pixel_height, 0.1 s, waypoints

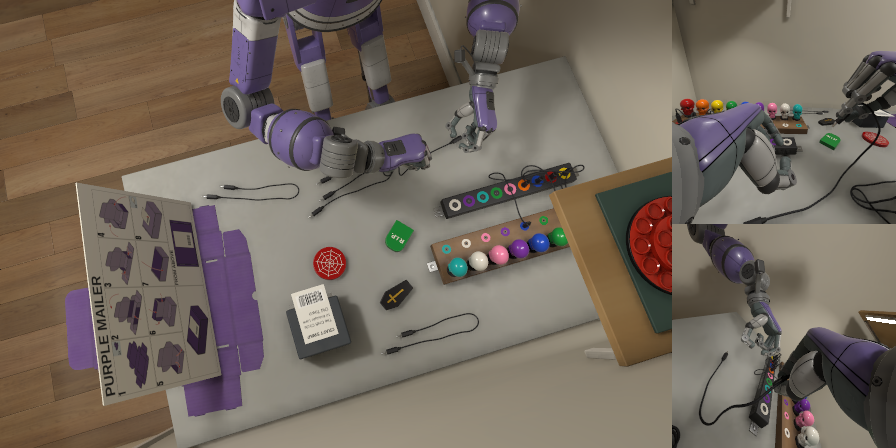R 193 1022 383, 52 85 -9, 82 -46 35, 0, tips 14 36 125, 16 55 126, 7 45 63, -10 43 55. L 287 1078 453, -50 74 -45, -47 21 86, 10, tips 18 -29 107, 17 -65 108, 7 -43 74, -10 -40 66. Base. Camera 1181, 1 97 23, 100 -1 0

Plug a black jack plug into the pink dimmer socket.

R428162144507515507500t502519493i504479492m500499500r500499501 L464133079529495470501t500501500i500500500m500499500r500500500 B500500500
